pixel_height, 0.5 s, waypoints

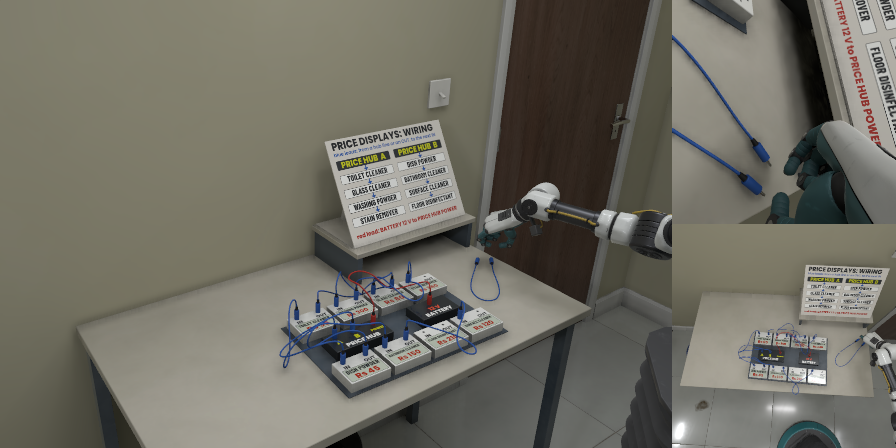R 479 846 1674, 7 93 35, -99 1 17, 9, tips 17 30 106, 18 64 108, 6 44 74, -10 41 66, -21 39 60. Base. Camera 899, 1 42 91, 100 -2 0

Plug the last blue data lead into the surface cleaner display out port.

R492259008539496495501t500500500i500500500m500500500r500500499l500500500 B500500500
